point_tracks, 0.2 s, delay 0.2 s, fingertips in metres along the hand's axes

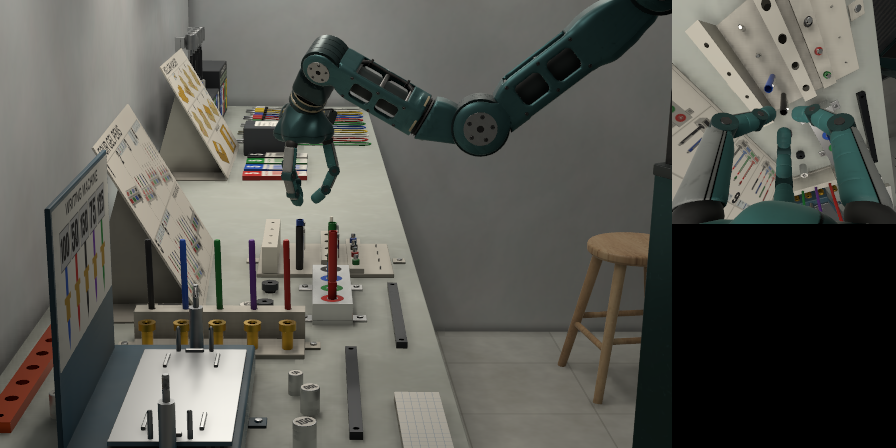R -54 -50 1890, 0 97 25, 53 21 -82, 23, tips 0 -20 153, 17 10 152, -17 10 153. Base. Camera 564, 1 -97 -25
0: (302.8, 123.1, 1.860)
1: (296.7, 191.1, 1.908)
2: (309.4, 196.0, 1.872)
3 thumb: (0.000, -0.020, 0.153)
4 index: (0.017, 0.010, 0.152)
5 middle: (-0.017, 0.010, 0.153)
base: (0.000, 0.000, 0.000)

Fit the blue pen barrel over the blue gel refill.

0: (299.0, 139.1, 1.900)
1: (292.6, 205.2, 1.948)
2: (305.1, 210.5, 1.913)
3 thumb: (0.000, -0.019, 0.153)
4 index: (0.017, 0.010, 0.153)
